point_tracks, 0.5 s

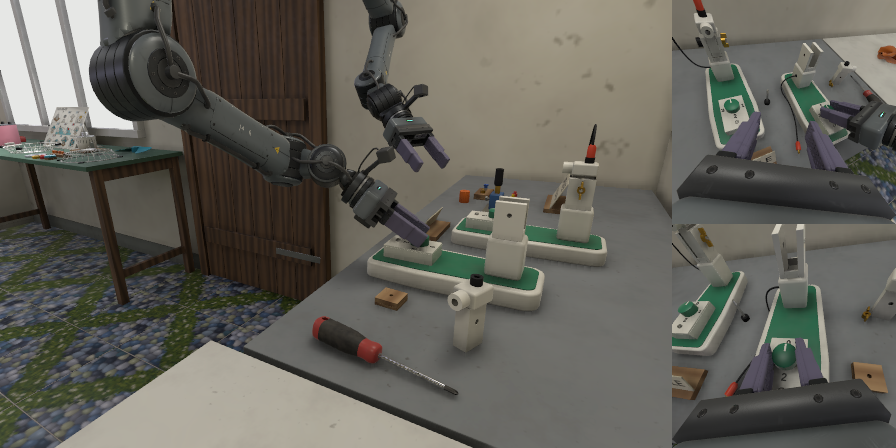R 151 18 713, 80 59 -4, -29 32 -90, 32. L 201 -133 840, 41 77 -49, -87 17 -46, 63. Base. Camera 1127, -2 -95 -32
0: (364.8, 193.8, 0.718)
1: (419.4, 228.0, 0.736)
2: (416.6, 238.0, 0.689)
10: (401.4, 125.0, 0.900)
11: (413.8, 163.0, 0.821)
12: (443.5, 159.2, 0.859)
base: (0.000, 0.000, 0.000)

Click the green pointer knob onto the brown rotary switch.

0: (364.3, 199.2, 0.721)
1: (418.4, 234.2, 0.735)
2: (416.1, 242.4, 0.697)
